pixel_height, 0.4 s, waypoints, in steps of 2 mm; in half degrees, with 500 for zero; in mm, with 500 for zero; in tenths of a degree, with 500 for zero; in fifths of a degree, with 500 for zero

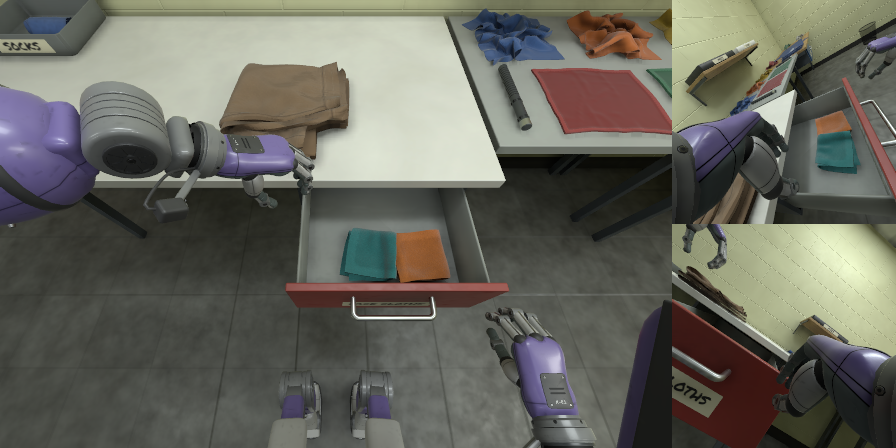R 280 489 56, 1 75 66, 0 -66 75, 16, tips 15 30 124, 21 61 125, 4 62 125, -12 61 121. L -81 361 248, 13 99 8, -89 15 -44, 43, tips 15 -18 124, 21 -76 125, 4 -76 125, -12 -76 122. Base. Head 0 62. Camera 1253, 0 88 47, 100 0 0

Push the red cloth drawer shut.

R472319366515500500490t500504500i500493500m500494500r500494500 L234183454501478498499t500500500i500500500m500500500r500500500 B500500500
